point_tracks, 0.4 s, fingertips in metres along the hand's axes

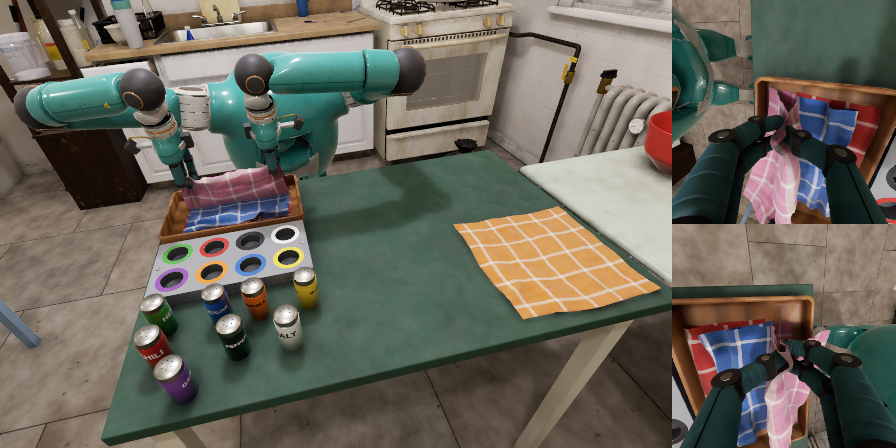R -340 -95 800, 0 60 80, -22 -78 59, 0, tips 0 -4 143, 12 8 143, -12 4 146. L -148 -129 820, 0 62 79, 22 77 -60, 0, tips 0 3 142, 12 -8 144, -12 -7 145. Base. Camera 480, -6 -79 -61
0: (167.2, 140.4, 0.704)
1: (187.3, 184.8, 0.794)
2: (187.6, 178.7, 0.806)
3 thumb: (0.000, -0.004, 0.143)
4 index: (0.012, 0.008, 0.143)
5 middle: (-0.012, 0.004, 0.146)
10: (263.9, 126.3, 0.725)
11: (272.8, 171.5, 0.814)
12: (271.8, 165.8, 0.826)
13 thumb: (0.000, 0.003, 0.142)
14 index: (0.012, -0.008, 0.144)
15 middle: (-0.012, -0.007, 0.145)
base: (0.000, 0.000, 0.000)

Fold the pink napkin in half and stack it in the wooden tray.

0: (168.3, 151.3, 0.696)
1: (188.4, 193.8, 0.788)
2: (188.6, 187.3, 0.799)
3 thumb: (0.000, 0.019, 0.128)
4 index: (0.012, -0.004, 0.137)
5 middle: (-0.012, -0.018, 0.133)
10: (266.4, 136.6, 0.718)
11: (274.8, 180.2, 0.808)
12: (273.8, 174.1, 0.820)
13 thumb: (0.000, -0.018, 0.128)
14 index: (0.012, 0.009, 0.136)
15 middle: (-0.012, 0.014, 0.134)
